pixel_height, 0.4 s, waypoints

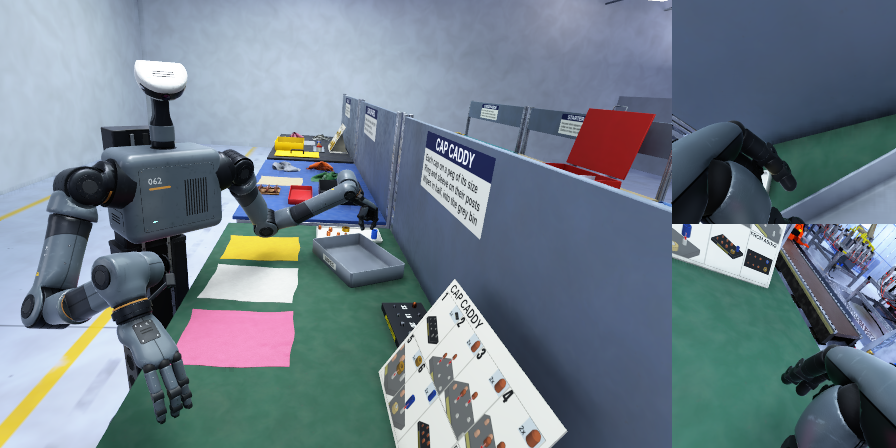R -277 535 581, 0 100 0, 74 0 -67, 96, tips 17 -13 122, 29 106 123, 6 107 125, -18 107 121. L 160 537 1528, 0 100 1, -83 1 -56, 12, tips 17 -26 123, 25 -67 125, 6 -43 75, -13 -41 66. Base. Camera 665, 2 33 94, 100 -6 0

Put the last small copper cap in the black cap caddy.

R164386130t500500500 L350217110501465501501t500500500i500500500m500500500r500500500 B500500500
